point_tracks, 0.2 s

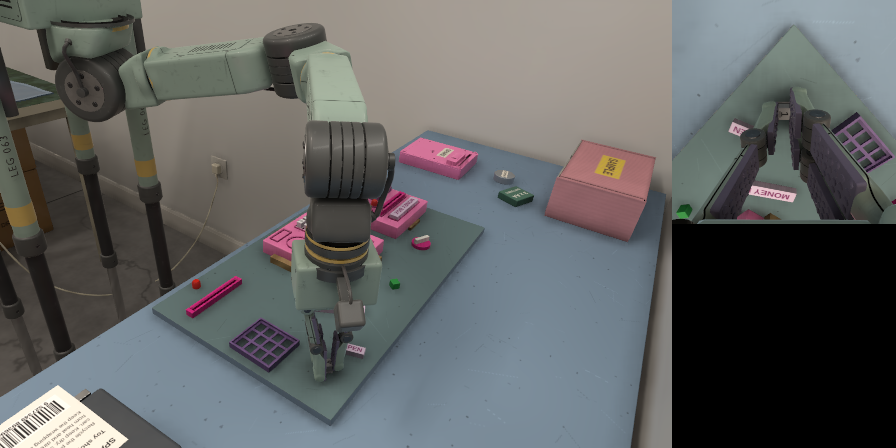R -9 152 550, -7 85 52, -98 4 -19, 9. Base. Camera 451, 6 -85 -52
0: (333.6, 271.9, 0.488)
1: (339.4, 353.5, 0.553)
2: (314.5, 355.8, 0.548)
base: (0.000, 0.000, 0.000)

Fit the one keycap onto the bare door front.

0: (333.5, 263.8, 0.484)
1: (338.6, 347.2, 0.548)
2: (315.8, 349.4, 0.543)
